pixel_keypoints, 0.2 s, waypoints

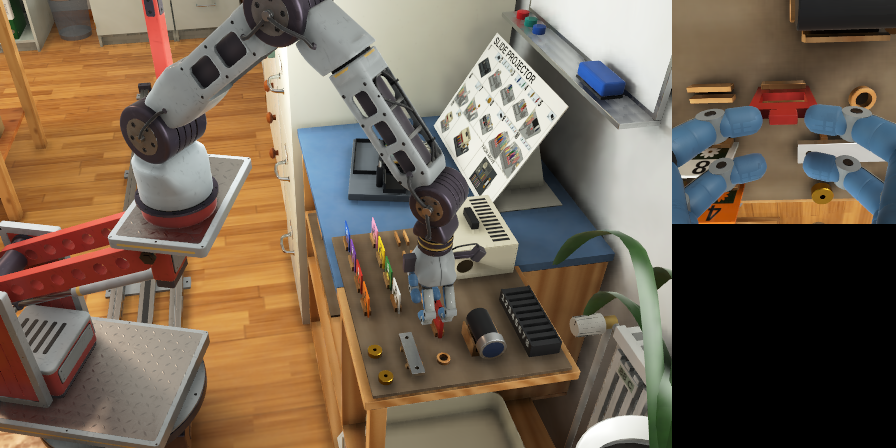R 170 156 1209, 2 79 61, 17 60 -79, 26, tips 18 -21 131, 18 21 131, -18 21 130, -18 -21 130. Base. Camera 924, -1 -79 -61

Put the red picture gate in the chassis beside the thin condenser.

R596551500589615497594635503t500506500i500495500m500495500r500505500 B500500500
